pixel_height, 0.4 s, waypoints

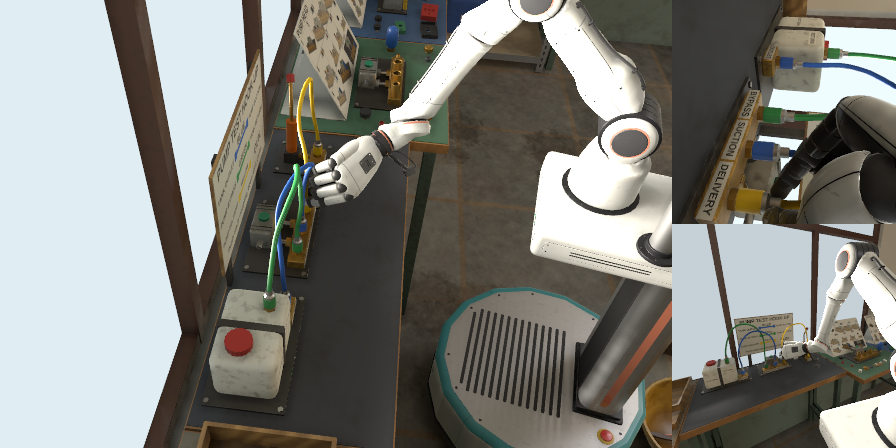R -21 1030 1086, -83 55 10, -21 -14 -97, 0, tips 20 52 176, 24 82 179, 9 63 90, -14 59 80, -31 59 73. Camera 1115, 3 72 70, 100 -4 0

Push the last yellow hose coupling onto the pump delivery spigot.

R309198074500501498500t505531488i504467486m500501499r500502499l500501499
